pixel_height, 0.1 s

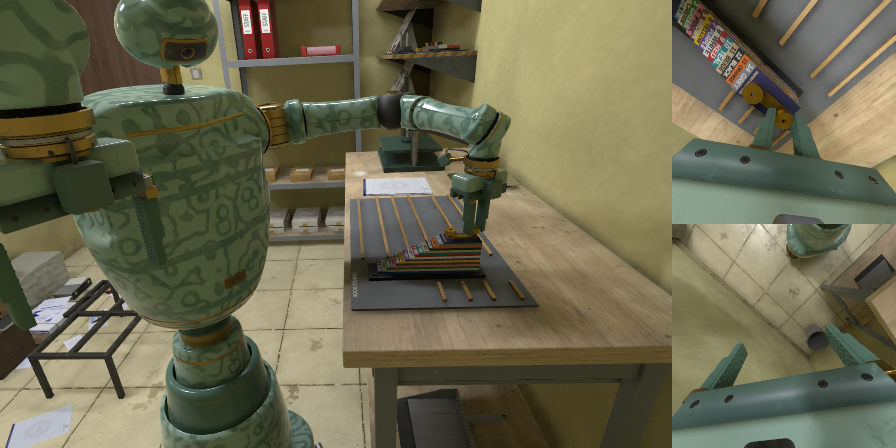R -232 180 312, 0 100 0, 56 0 83, 110. L 280 347 758, -1 100 1, 88 0 47, 24. Base. Camera 463, -2 40 92, 100 5 0

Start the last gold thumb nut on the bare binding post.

R096278283 L473226115500557501491 B500500500
